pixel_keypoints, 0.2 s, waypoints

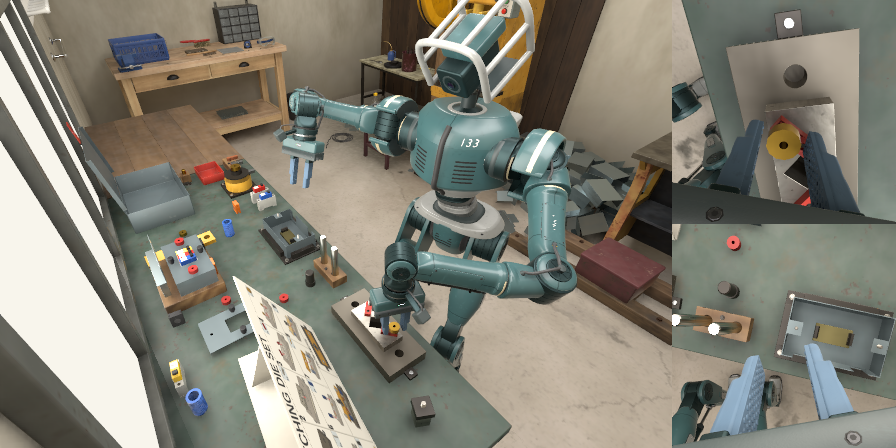R -103 -120 1041, -13 92 37, -85 -30 44, 34. L 136 239 852, 4 79 61, -98 16 -15, 34. Base. Camera 788, -3 -79 -61

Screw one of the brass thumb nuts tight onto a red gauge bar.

R467373500471439500456432500 L560599501549660490565641512 B499500500
